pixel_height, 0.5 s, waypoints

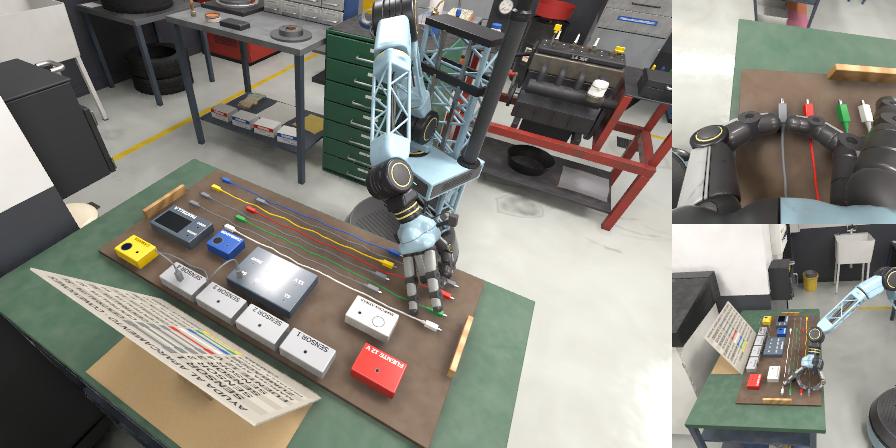R 295 680 543, 54 69 -47, -56 -12 -82, 5, tips 0 -16 158, 30 119 162, 0 12 159, -30 119 162. Base. Camera 704, 3 68 73, 100 -5 0

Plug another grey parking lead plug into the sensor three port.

R448274045500500500495t500515491i500485510m500478486r500489508 B500500500
